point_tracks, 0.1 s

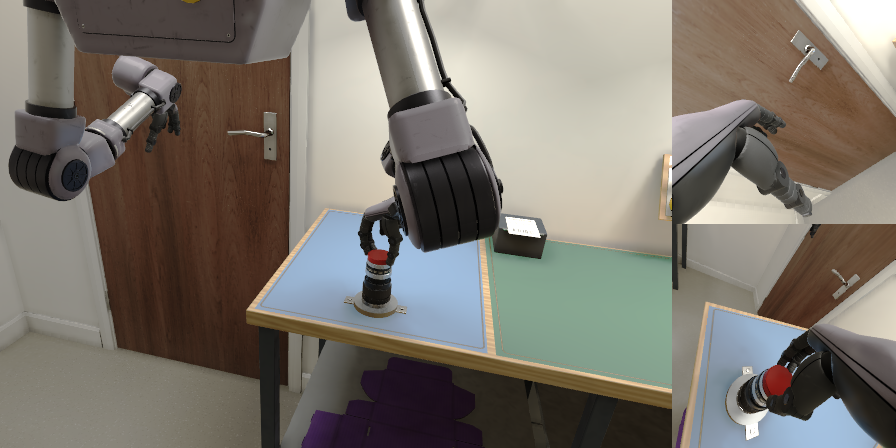R 86 58 926, -3 90 43, -63 -35 70, 41, tips 15 16 124, 23 72 125, 5 72 125, -12 43 56, -28 40 51. L -444 -218 1176, -29 75 59, -23 54 -81, 96, tips 15 12 123, 26 -105 124, 5 -106 125, -16 -106 122, -40 -102 103. Base. Camera 544, 5 -91 -40
0: (382.3, 196.7, 0.874)
1: (388.7, 258.2, 0.905)
2: (367.8, 246.3, 0.947)
3: (0.015, 0.016, 0.124)
4: (0.023, 0.072, 0.125)
5: (0.005, 0.072, 0.125)
6: (-0.012, 0.043, 0.056)
7: (-0.028, 0.040, 0.051)
10: (164.5, 94.2, 1.106)
11: (148.2, 146.6, 1.129)
12: (172.8, 128.9, 1.223)
13: (0.015, 0.012, 0.123)
14: (0.026, -0.105, 0.124)
15: (0.005, -0.106, 0.125)
16: (-0.016, -0.106, 0.122)
17: (-0.040, -0.102, 0.103)
base: (0.000, 0.000, 0.000)

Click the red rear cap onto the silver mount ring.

0: (382.7, 196.2, 0.873)
1: (386.3, 256.3, 0.909)
2: (370.6, 247.3, 0.940)
3: (0.017, 0.047, 0.116)
4: (0.022, 0.056, 0.121)
5: (0.005, 0.055, 0.120)
7: (-0.027, 0.040, 0.051)
10: (164.4, 94.0, 1.105)
11: (148.1, 146.4, 1.129)
12: (172.7, 128.7, 1.223)
